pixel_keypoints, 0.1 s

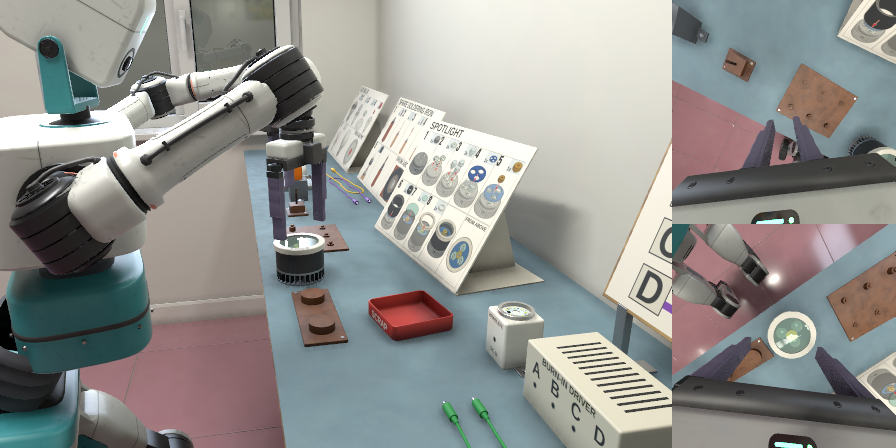R -68 -1 1118, 2 95 31, 53 -28 80, 120. L -127 -105 1402, 2 95 31, 73 20 -65, 34. Base. Camera 1243, -2 -95 -31

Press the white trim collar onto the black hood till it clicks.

R464387455444499453487470459 L444360500 B500500500
